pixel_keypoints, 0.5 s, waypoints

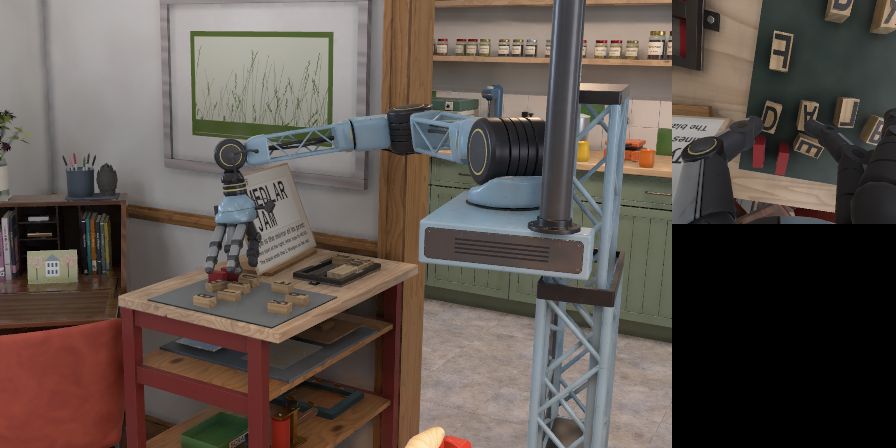R -233 98 2147, 12 98 14, -37 18 -91, 55, tips 0 -41 176, 30 124 157, 0 38 179, -30 124 157. Base. Camera 616, 1 -98 -21

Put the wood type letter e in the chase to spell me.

R380494484393559485368567489t500500500m500500500r500500501 B500500500
